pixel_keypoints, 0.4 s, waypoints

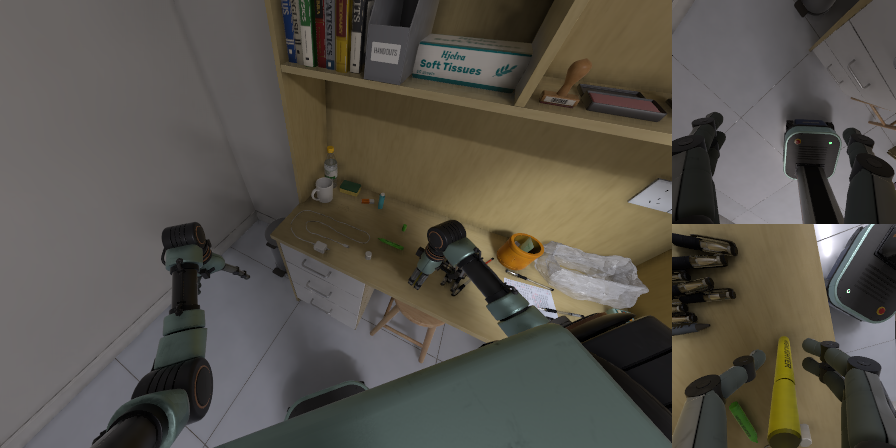R 286 182 764, -1 65 76, -69 55 -47, 40, tips 0 -29 146, 12 28 147, -12 28 146. L -367 187 721, 0 65 76, 96 -21 18, 126, tips 0 75 145, 12 -74 147, -12 -74 147. Camera 1512, 0 -65 -76

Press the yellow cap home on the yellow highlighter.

R592554512587571514576591509t500500500i500500500m500500500 L370556500409576500362594500
